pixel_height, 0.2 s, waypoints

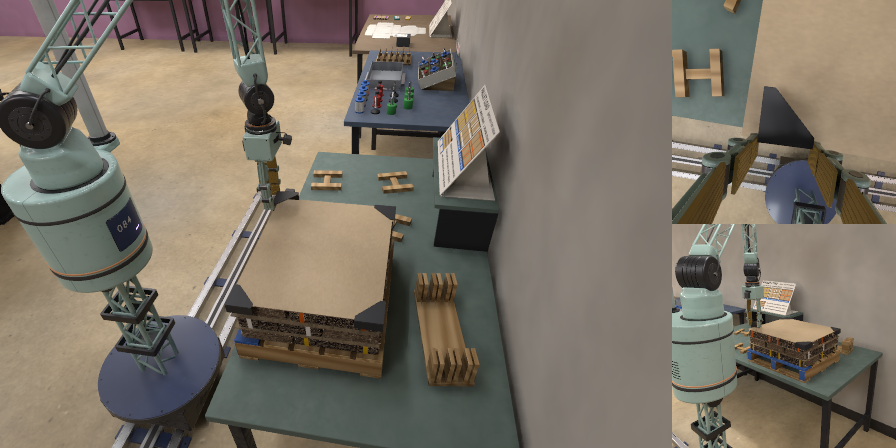R -231 760 1098, 0 100 -1, -14 -1 -99, 71. Base. Camera 1055, -2 63 78, 100 3 0

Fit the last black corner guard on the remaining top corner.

R268188289501503501490 B500500500
